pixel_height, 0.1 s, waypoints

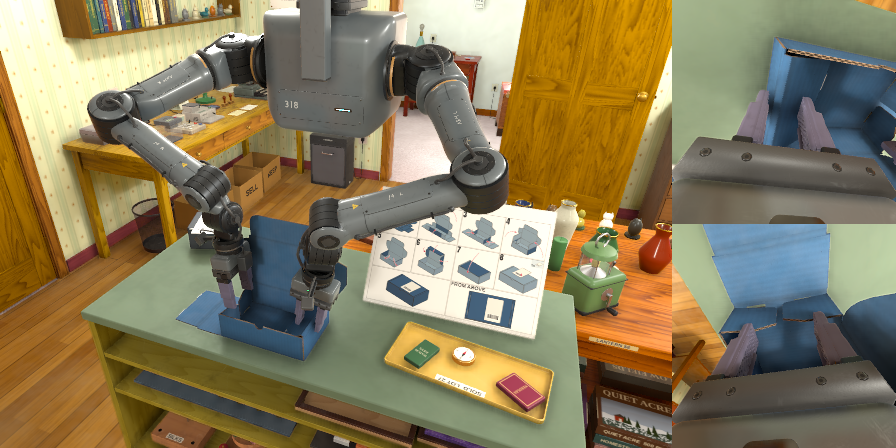R -227 688 921, 8 100 -3, 35 0 94, 68. L -53 698 835, -15 98 9, -92 -17 35, 37. Base. Camera 763, 0 47 88, 100 -1 0

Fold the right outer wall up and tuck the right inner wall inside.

R238294069501501501501 L311332031489502472501 B500500500
